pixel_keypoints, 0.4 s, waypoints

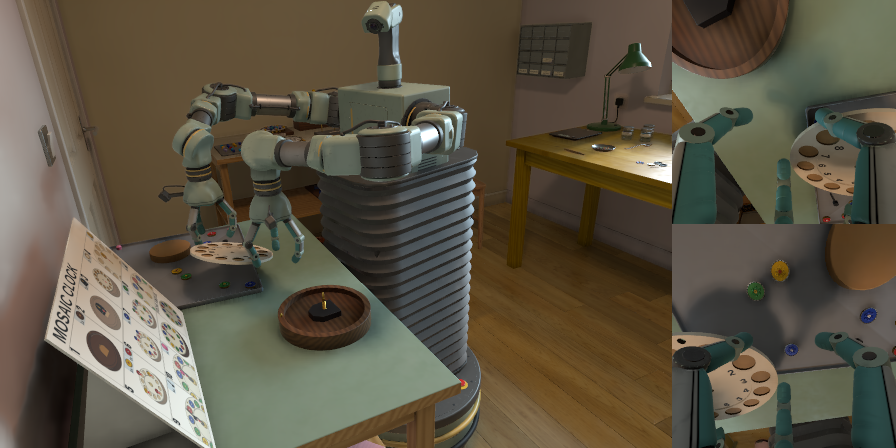R -320 27 1204, 6 92 39, 33 -39 86, 79, tips 0 -48 146, 41 24 147, -41 24 147. L -137 69 1078, 6 92 39, -79 28 -54, 80, tips 0 48 147, 42 -24 147, -41 -24 147. Base. Camera 1368, -6 -92 -39

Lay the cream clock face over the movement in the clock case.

R382455460380538456400511466t500498500i500500500m500500500 L456477462441565461481541468t500502500i500500500m500500500 B500500500
